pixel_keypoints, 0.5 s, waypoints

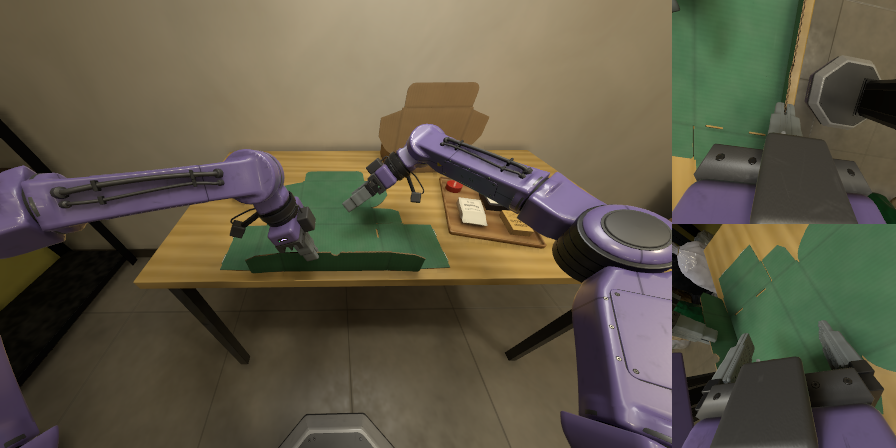R 48 -66 600, -72 52 45, 28 -37 88, 94. L -55 63 489, 34 66 67, 1 71 -70, 2. Base. Head -1 43. Camera 455, 0 -73 -68

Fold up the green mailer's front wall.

R584419527532431510543450511 L440500441472560451471551443 B500500500
